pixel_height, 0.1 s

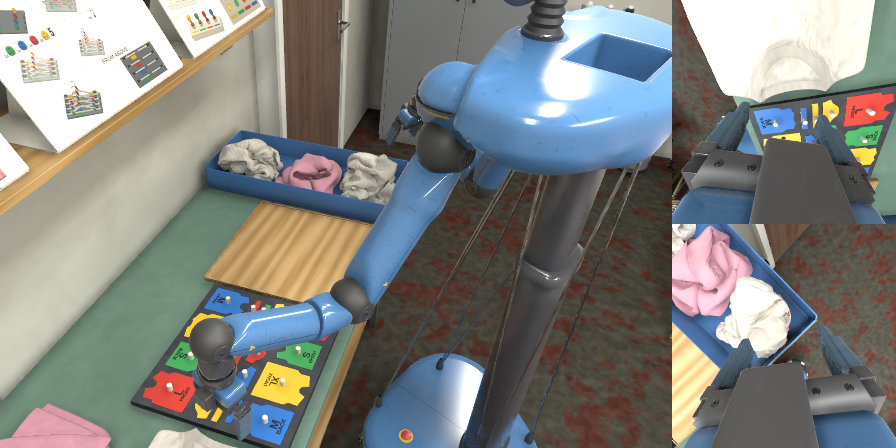R 238 878 1603, -26 91 34, 80 0 60, 94. L -193 956 609, 0 100 0, -78 1 62, 94. Base. Camera 1105, 2 62 79, 100 -2 0

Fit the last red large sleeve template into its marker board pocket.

done
